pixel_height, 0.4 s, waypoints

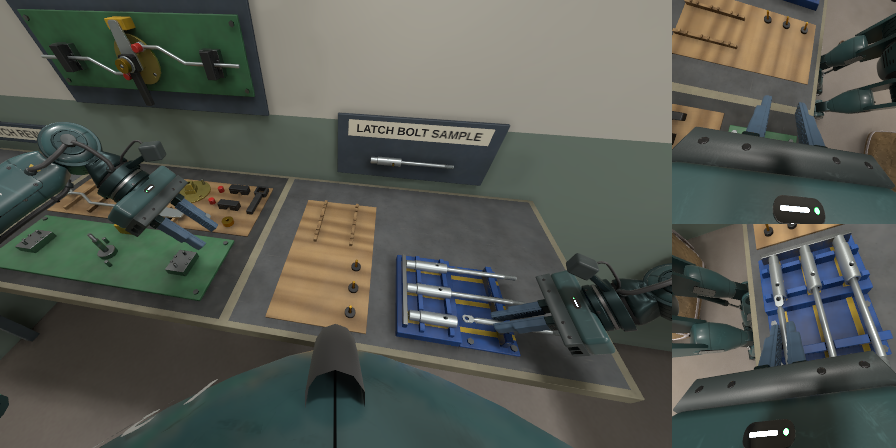R 286 433 185, -71 69 13, 17 -1 99, 9. L -241 344 309, 66 74 -11, -17 0 -99, 34. Base. Camera 494, 0 72 70, 100 0 0

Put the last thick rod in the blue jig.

R499322054500500500491 B500500500
